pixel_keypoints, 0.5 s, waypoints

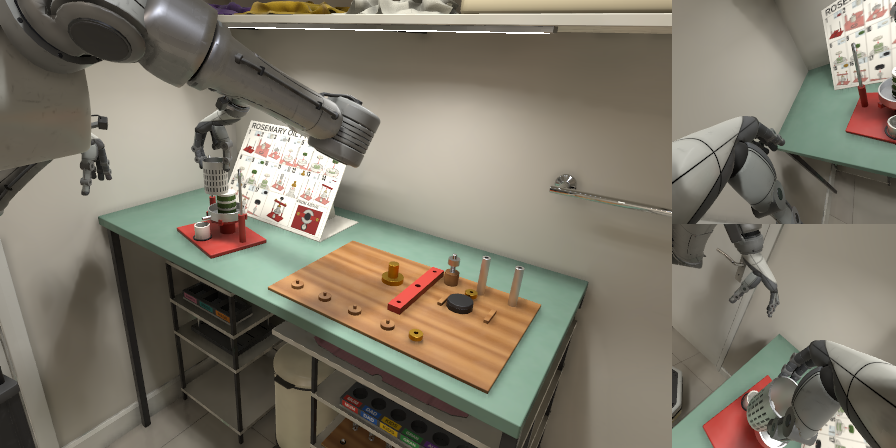R -303 -149 1098, -3 93 38, -87 -21 44, 51, tips 13 16 134, 26 82 135, 6 84 135, -11 47 60. L -580 -102 1073, -3 92 38, 17 38 -91, 104, tips 9 10 133, 25 -112 135, 6 -113 135, -11 -113 131. Base. Camera 1370, 3 -92 -38

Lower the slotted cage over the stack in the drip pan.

R383332559396403565378399551t501530494i498485497m499485496r500500500 L253363501253448500270426500 B500500500
